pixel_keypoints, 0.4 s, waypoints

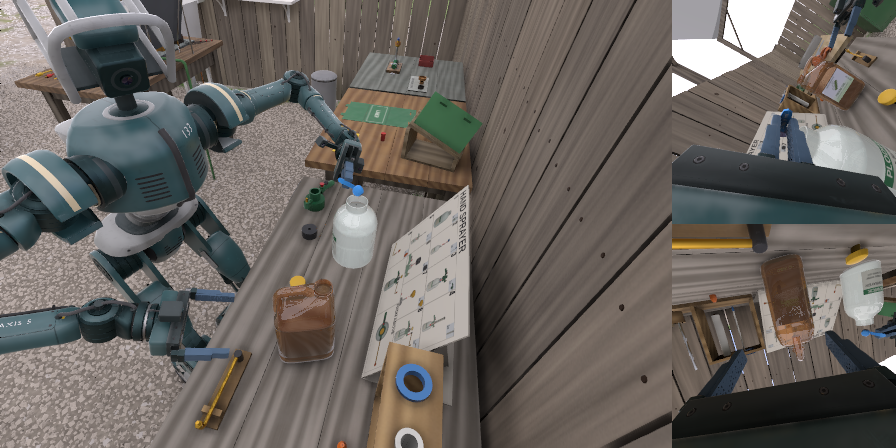R -213 192 654, 95 12 29, -14 -68 72, 110. L 29 -110 863, -2 64 -76, -29 73 62, 11. Base. Camera 746, 3 -74 -68

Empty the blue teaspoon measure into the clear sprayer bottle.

R322644500 L510403504509439496512429505 B500500500
